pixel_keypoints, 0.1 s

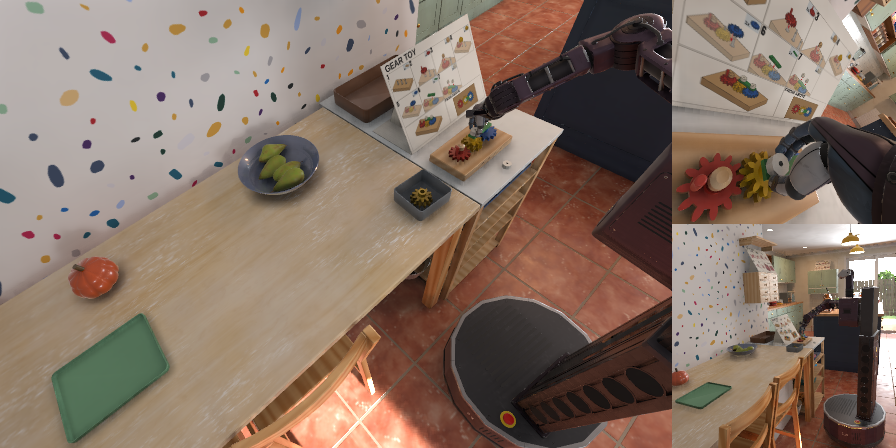R 436 -293 1037, 10 58 81, 3 -81 58, 24, tips 10 21 104, 20 58 105, 5 57 105, -8 36 47, -18 35 43. Base. Camera 809, -11 -58 -81

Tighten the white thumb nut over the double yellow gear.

R648301488641362485636345493t502494500i500505500m500506500r500499503l500499502 B500500500
